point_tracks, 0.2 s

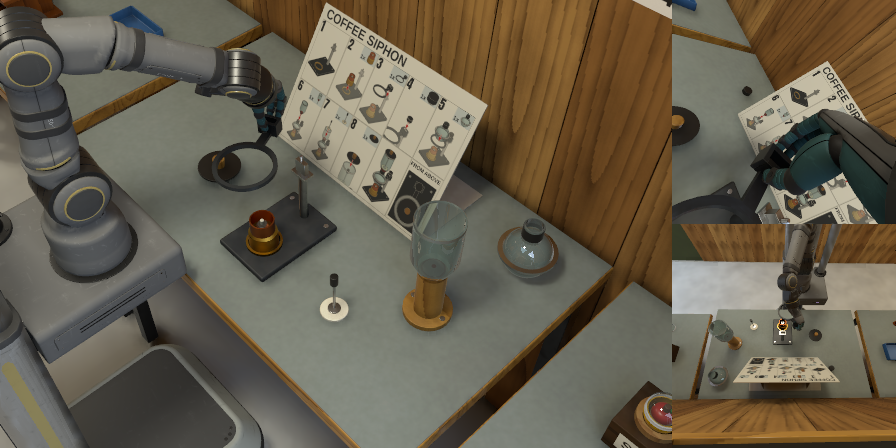R -120 -186 1423, 0 65 76, 38 -70 60, 18, tips 13 22 104, 18 53 105, 3 53 105. Base. Camera 1178, 0 -65 -76
0: (263.7, 65.7, 1.332)
1: (263.3, 126.0, 1.412)
2: (272.6, 112.6, 1.435)
3: (0.013, 0.022, 0.104)
4: (0.018, 0.053, 0.105)
5: (0.003, 0.053, 0.105)
base: (0.000, 0.000, 0.000)

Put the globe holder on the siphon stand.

0: (288.8, 79.7, 1.309)
1: (287.7, 136.6, 1.394)
2: (296.9, 129.7, 1.406)
3: (0.015, 0.045, 0.096)
4: (0.017, 0.040, 0.100)
5: (0.004, 0.046, 0.102)
